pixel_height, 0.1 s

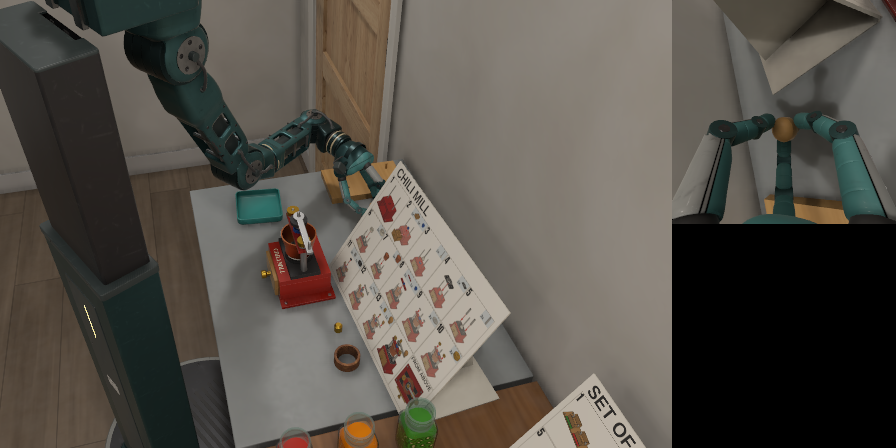R 116 951 1118, 48 72 -51, -55 69 47, 25, tips 0 -21 152, 19 11 153, -16 10 152. Base. Camera 1025, 2 67 74, 100 -3 0

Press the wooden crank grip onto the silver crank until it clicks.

R358215047504501496485t500514494i483486490m515491492 B500500500
